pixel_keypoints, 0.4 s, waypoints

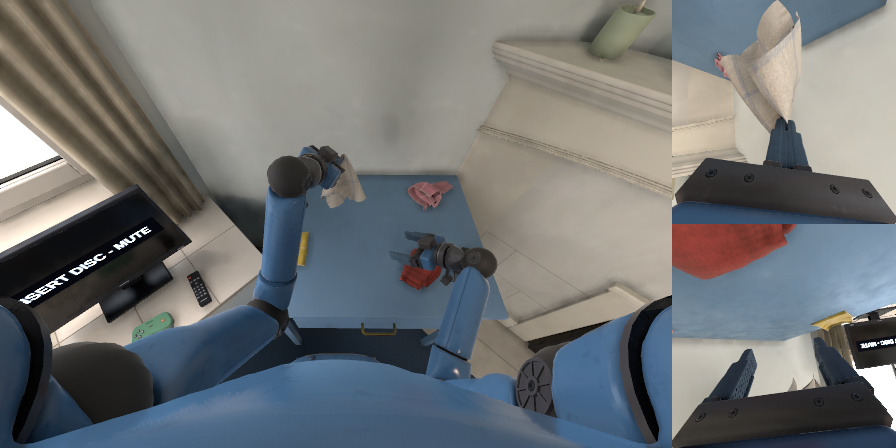R 204 67 768, -63 -12 77, -64 64 -42, 80. L 0 -159 637, 38 -34 86, -78 -62 9, 2. Base. Head 0 56. Camera 987, 0 -56 -83

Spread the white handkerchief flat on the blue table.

R601543500 L478417500497405499501409500 B457450501
